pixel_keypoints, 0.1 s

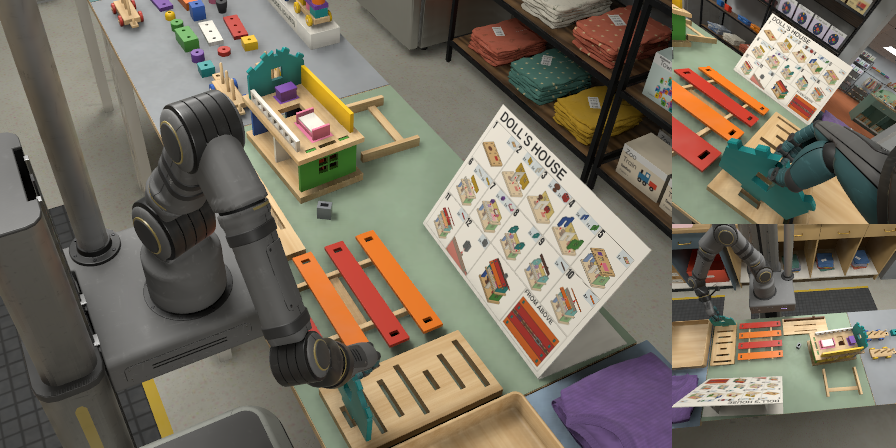R 24 231 1153, -10 54 84, 90 -31 31, 6, tips 13 29 104, 20 48 105, 6 47 105. Base. Camera 1103, 0 -71 -70

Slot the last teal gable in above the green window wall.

R538614511522667512534662509t500506498i500499500m500497499 B500500500
